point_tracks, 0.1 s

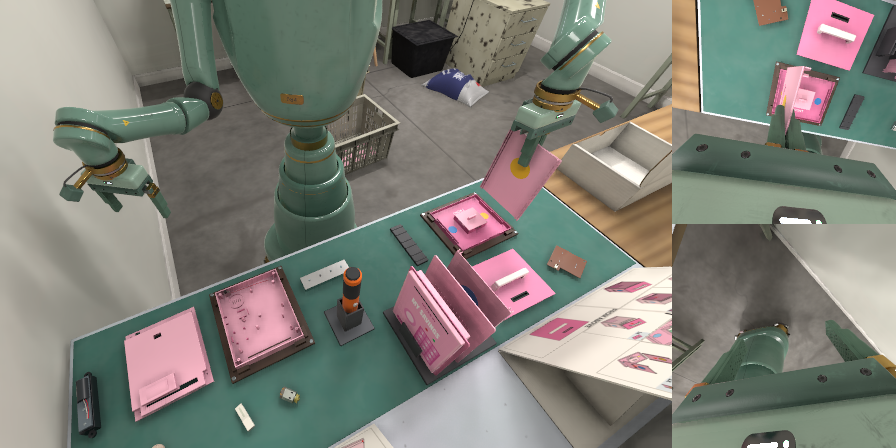R -450 -35 717, -1 62 79, -99 -12 9, 110. L 403 -137 658, 6 71 70, -90 34 -27, 1. Camera 637, 1 -62 -79
0: (110.3, 168.4, 0.622)
1: (166.1, 211.2, 0.711)
2: (113.4, 204.4, 0.722)
10: (550.0, 102.8, 0.574)
11: (521.9, 159.8, 0.656)
12: (529.3, 156.9, 0.661)

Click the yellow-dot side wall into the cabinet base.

0: (110.4, 168.7, 0.622)
1: (166.2, 211.4, 0.711)
2: (113.5, 204.6, 0.722)
10: (544.3, 110.5, 0.599)
11: (517.9, 164.3, 0.681)
12: (524.6, 161.6, 0.687)
